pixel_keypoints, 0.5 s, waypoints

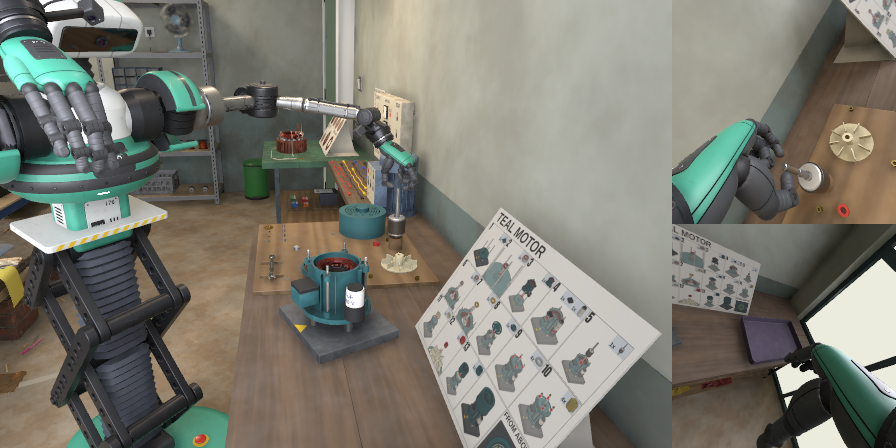R -312 -86 557, 0 94 35, 80 21 -56, 96, tips 15 -12 123, 21 106 124, 4 106 125, -13 107 122, -28 104 102. L 174 -91 1261, -1 94 35, -88 -17 44, 12, tips 17 -28 106, 18 -65 108, 6 -44 74, -10 -40 66, -22 -39 60. Base. Camera 539, 0 -94 -35

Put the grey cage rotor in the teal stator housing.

R227238500225386500271403500 L563400507557462505564464508t500500500i500500500m500500500r500500500l501500500 B500500500
